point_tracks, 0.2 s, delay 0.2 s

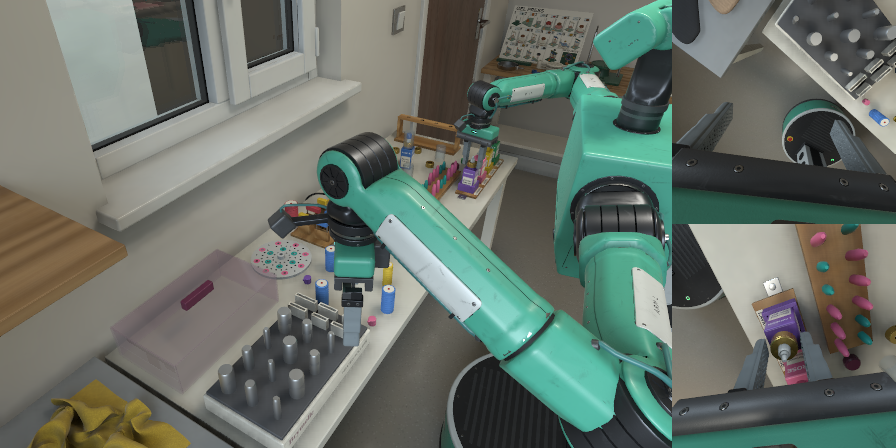R 418 -190 1485, 0 83 56, -75 -37 55, 36. L 22 111 668, -1 83 56, 3 -55 83, 110. Base. Camera 783, 0 -83 -56
0: (477.9, 124.0, 1.418)
1: (480.0, 163.8, 1.470)
2: (463.3, 158.3, 1.501)
10: (353.7, 231.9, 0.602)
11: (350.8, 273.2, 0.722)
12: (350.4, 339.0, 0.614)
base: (0.000, 0.000, 0.000)

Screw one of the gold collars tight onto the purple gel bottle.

0: (477.9, 124.1, 1.418)
1: (480.6, 160.8, 1.486)
2: (462.4, 161.3, 1.484)
10: (353.6, 232.0, 0.602)
11: (350.8, 273.2, 0.722)
12: (350.3, 339.0, 0.614)
